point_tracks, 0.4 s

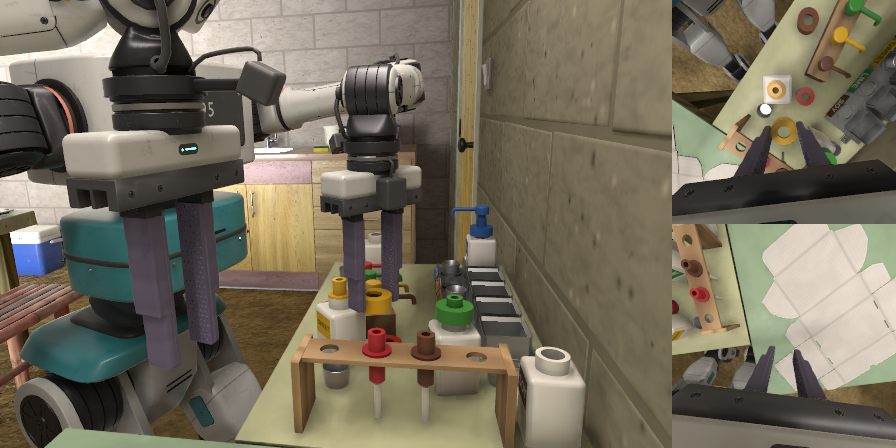R -122 92 392, 3 97 23, -44 22 -87, 34. L 50 94 638, 3 97 22, 81 -16 57, 46. Base. Camera 359, -3 -97 -23
0: (167.2, 190.2, 0.365)
1: (206.0, 324.1, 0.415)
2: (158.4, 352.3, 0.369)
10: (371.9, 204.8, 0.611)
11: (391.5, 288.8, 0.657)
12: (353.4, 300.8, 0.619)
base: (0.000, 0.000, 0.000)

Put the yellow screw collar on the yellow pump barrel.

0: (167.1, 190.3, 0.365)
1: (205.9, 324.2, 0.416)
2: (158.3, 352.3, 0.369)
10: (357.1, 177.2, 0.626)
11: (358.2, 259.7, 0.681)
12: (358.7, 273.1, 0.625)
